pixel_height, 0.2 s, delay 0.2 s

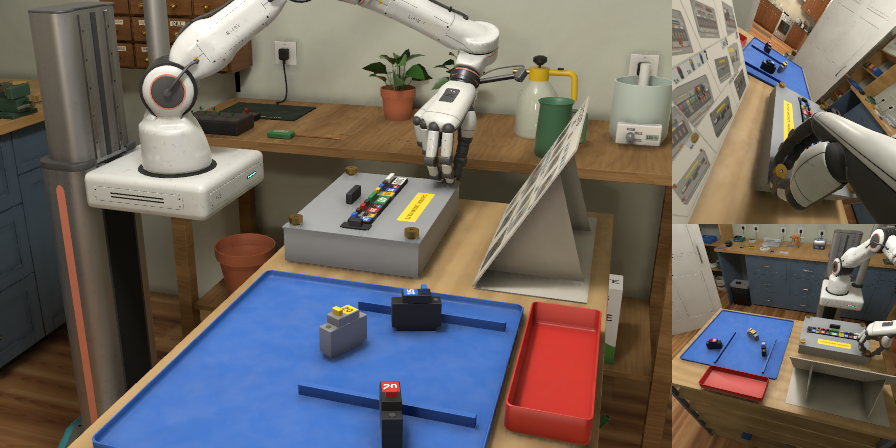R 239 503 1588, 1 100 -1, -63 0 -78, 22, tips 23 44 176, 33 87 176, 9 88 176, -14 60 80, -31 59 72. Base. Camera 599, -1 36 93, 100 2 0

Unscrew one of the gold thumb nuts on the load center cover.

R450173094501584500503t499498501i501504502m500500502r500497514l501496512 B500500500
